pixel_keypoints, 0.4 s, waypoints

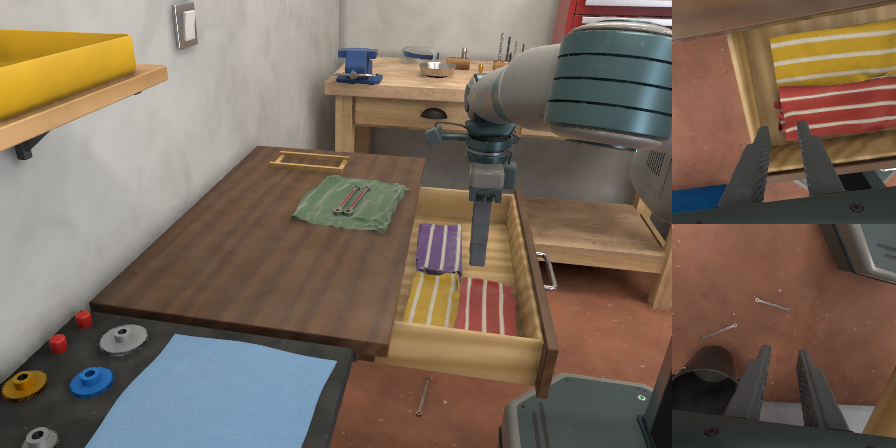R 400 -70 1613, -14 96 26, -12 24 -96, 30. L 237 48 916, 2 91 42, 22 -42 88, 30. Base. Camera 1333, 1 -89 -45

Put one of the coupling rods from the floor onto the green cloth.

R642425516633481513636486513 L646442498639531500639552500 B500500500
